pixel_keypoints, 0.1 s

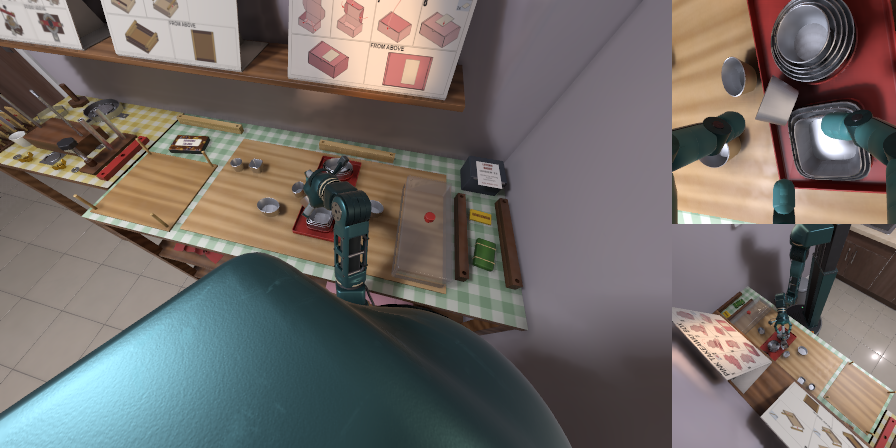R -59 -77 669, -25 8 96, 44 90 4, 66, tips 0 -42 152, 35 20 152, -35 20 152. Base. Head 49 59. Camera 651, 0 -52 -85

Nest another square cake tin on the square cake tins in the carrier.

R488447500472439500487481500t500500500i500501500m500501500 B500500500 E499500
